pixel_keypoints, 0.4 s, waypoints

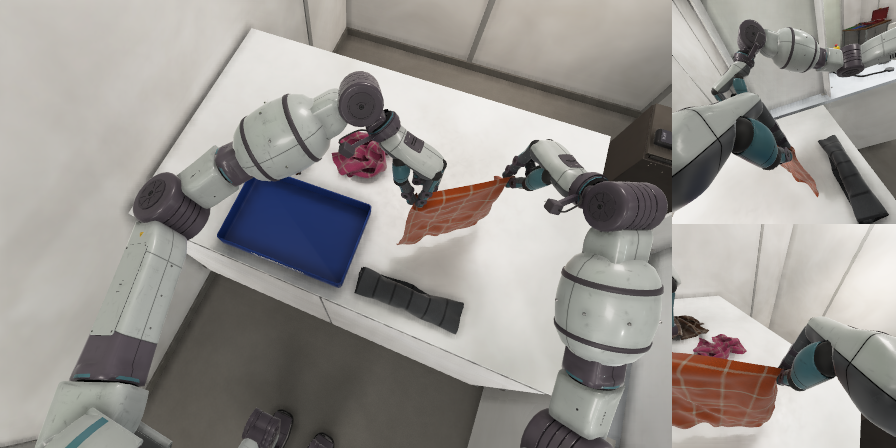R 387 -102 832, -24 18 95, 2 -98 19, 0, tips 20 49 154, 25 67 156, 8 55 79. L 175 -55 814, 13 62 78, -94 -18 30, 0, tips 21 -48 154, 25 -65 155, 9 -56 79. Base. Camera 1847, -4 -36 -93

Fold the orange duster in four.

R719399491677434493676421493t503521493i503480493m500500500 L580401505574461504583464504t501490497i502511496m500500500 B500500500
